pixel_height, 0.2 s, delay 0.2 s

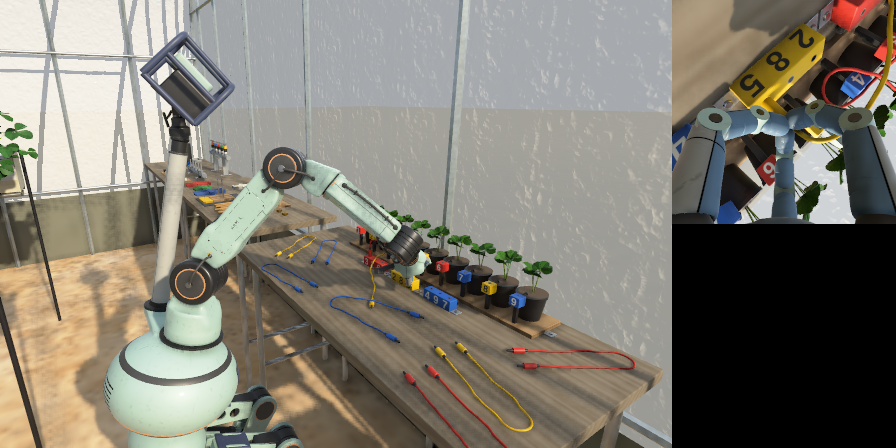R 231 503 1131, 26 62 74, 23 -78 58, 0, tips 0 -4 130, 9 5 135, -8 6 134. Base. Camera 561, 0 30 96, 100 1 0

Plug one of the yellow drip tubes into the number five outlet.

R412271055499500502521t500513488i471483470m527483471 B500500500
